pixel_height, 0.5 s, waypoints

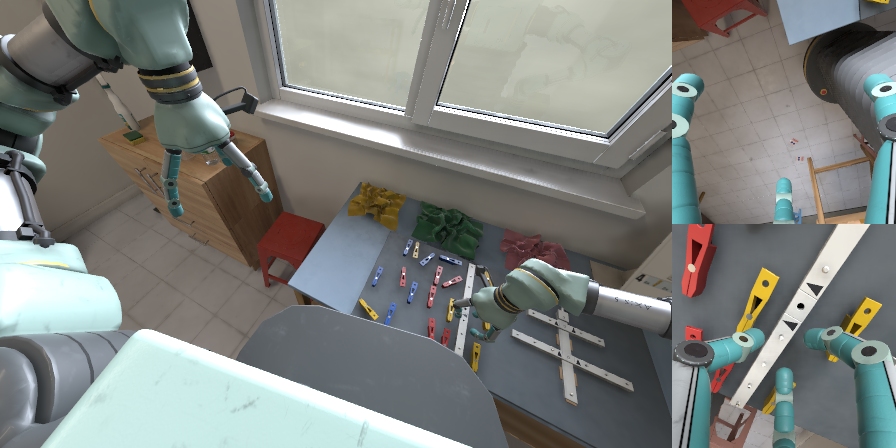R 364 632 194, -6 100 3, 88 7 -47, 41, tips 0 -29 147, 24 14 146, -25 14 147. L -199 260 308, 0 100 0, 96 0 -28, 142, tips 0 82 147, 71 -41 147, -71 -41 147. Base. Camera 679, 0 76 65, 100 0 0

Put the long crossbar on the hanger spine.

R467322024500500500501t500500500i500500500m500500500 L223185419 B500500500
